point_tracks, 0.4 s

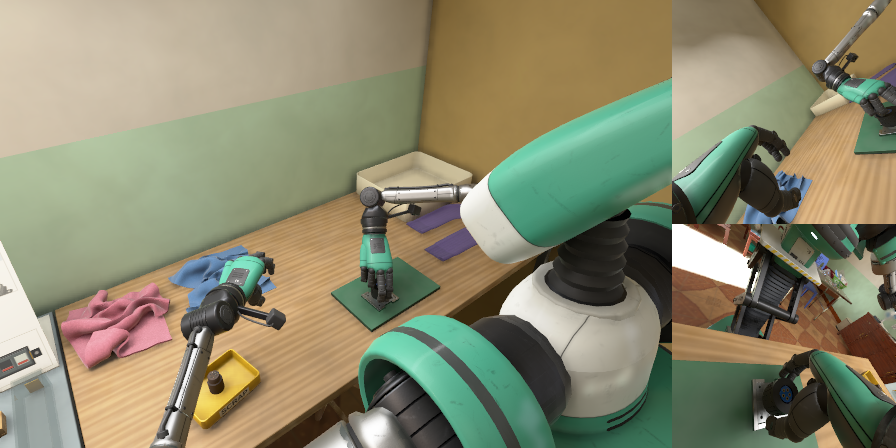R 113 157 993, 1 83 55, 5 55 -83, 57, tips 15 11 124, 23 82 125, 6 82 125, -10 40 66, -21 39 59. L -151 127 839, 10 36 93, -13 93 -35, 46, tips 15 -16 124, 24 -77 125, 6 -77 125, -10 -40 66, -22 -39 59. Base. Camera 1530, -2 -83 -55
0: (383.0, 247.5, 0.926)
1: (378.2, 275.9, 1.024)
2: (382.8, 297.0, 0.961)
3: (0.015, 0.011, 0.124)
4: (0.023, 0.082, 0.125)
5: (0.006, 0.082, 0.125)
6: (-0.010, 0.040, 0.066)
7: (-0.021, 0.039, 0.059)
10: (245.0, 269.0, 0.728)
11: (259.8, 299.2, 0.827)
12: (265.8, 268.2, 0.850)
13: (0.015, -0.016, 0.124)
14: (0.024, -0.077, 0.125)
15: (0.006, -0.077, 0.125)
16: (-0.010, -0.040, 0.066)
17: (-0.022, -0.039, 0.059)
base: (0.000, 0.000, 0.000)

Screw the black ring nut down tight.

0: (382.4, 247.0, 0.924)
1: (367.2, 279.6, 1.010)
2: (394.1, 291.5, 0.972)
3: (0.015, 0.010, 0.124)
10: (245.1, 269.0, 0.727)
11: (259.8, 299.3, 0.827)
12: (265.9, 268.1, 0.850)
13: (0.015, -0.015, 0.124)
15: (0.006, -0.078, 0.125)
17: (-0.021, -0.039, 0.059)
